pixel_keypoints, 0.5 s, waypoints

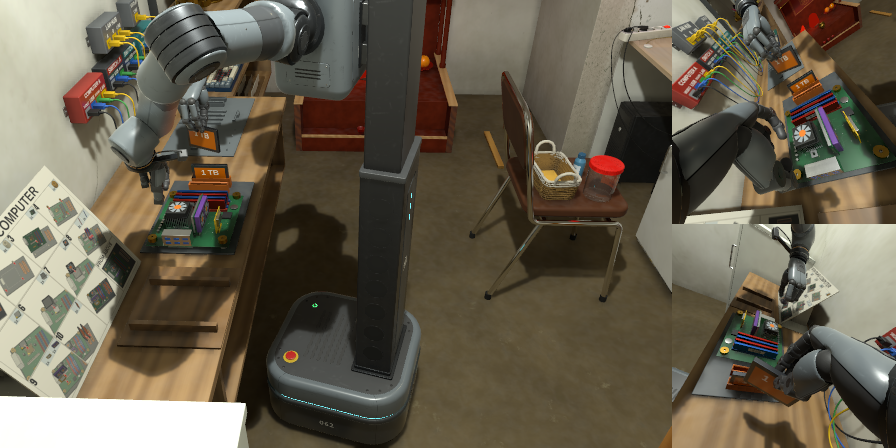R -364 -265 1522, 12 87 48, -38 48 -79, 3, tips 17 37 123, 24 56 125, 6 56 124, -14 43 56. L -398 -65 1290, 0 80 60, 21 58 -79, 16, tips 17 -24 108, 26 -69 109, 6 -44 75, -13 -40 66. Base. Camera 872, 0 -80 -60

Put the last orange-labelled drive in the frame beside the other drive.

R351309464365373467365376471t506530486i498479491m500485492r500500500 L316387500326464498326449502t500501500i500500500m500500500r500500500 B500500501
